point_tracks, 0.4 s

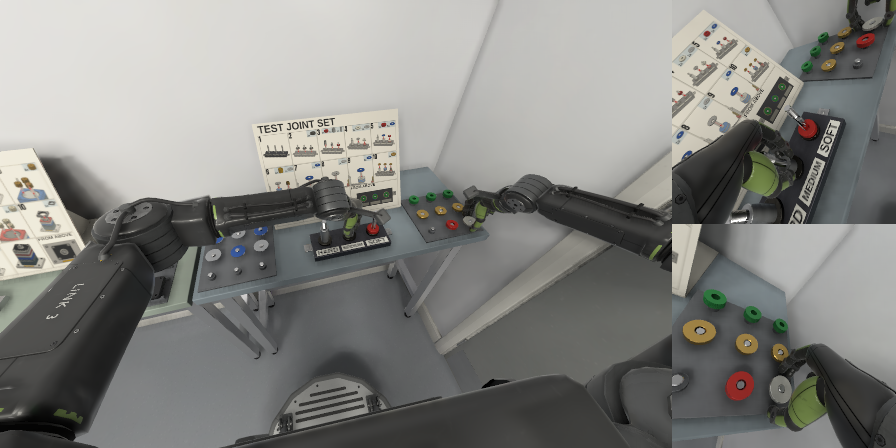R 415 -11 691, 1 67 74, 18 -73 66, 50, tips 15 14 124, 24 79 125, 6 80 125, -10 40 66, -22 39 59. L 41 16 630, 0 67 74, -36 69 -62, 16, tips 14 -32 124, 24 -61 125, 7 -65 125, -10 -43 56, -22 -42 51. Base. Head -10 48. Camera 1332, 0 -67 -75
0: (488.8, 188.8, 0.602)
1: (472.0, 227.8, 0.668)
2: (467.1, 211.3, 0.714)
3: (0.015, 0.014, 0.124)
4: (0.024, 0.079, 0.125)
5: (0.006, 0.080, 0.125)
6: (-0.010, 0.040, 0.066)
7: (-0.022, 0.039, 0.059)
10: (351.8, 196.5, 0.541)
11: (347.4, 233.4, 0.619)
12: (351.6, 224.3, 0.641)
13: (0.014, -0.032, 0.124)
14: (0.024, -0.061, 0.125)
15: (0.007, -0.065, 0.125)
16: (-0.010, -0.043, 0.056)
17: (-0.022, -0.042, 0.051)
base: (0.000, 0.000, 0.000)
head: (-0.174, 0.839)

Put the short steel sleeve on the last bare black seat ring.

0: (488.8, 188.7, 0.602)
1: (471.6, 226.5, 0.671)
2: (467.5, 212.4, 0.711)
3: (0.015, 0.019, 0.124)
4: (0.024, 0.074, 0.125)
5: (0.006, 0.075, 0.125)
7: (-0.021, 0.039, 0.059)
10: (351.8, 196.3, 0.540)
11: (348.4, 231.3, 0.623)
12: (350.9, 225.8, 0.636)
13: (0.015, -0.034, 0.124)
14: (0.024, -0.060, 0.125)
15: (0.007, -0.064, 0.125)
17: (-0.021, -0.042, 0.051)
